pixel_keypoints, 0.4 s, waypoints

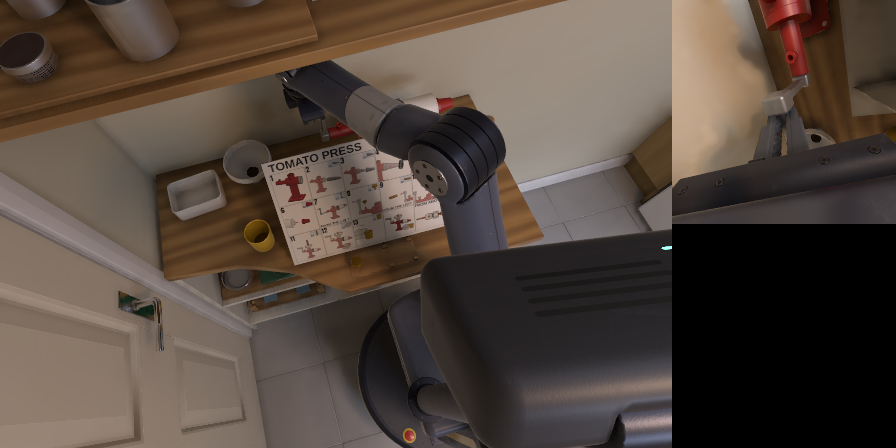R -54 -263 898, 6 6 100, 26 96 -7, 9. Base. Camera 974, -7 -40 -91

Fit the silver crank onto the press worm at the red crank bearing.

R469297502474316502478341501 B500500501
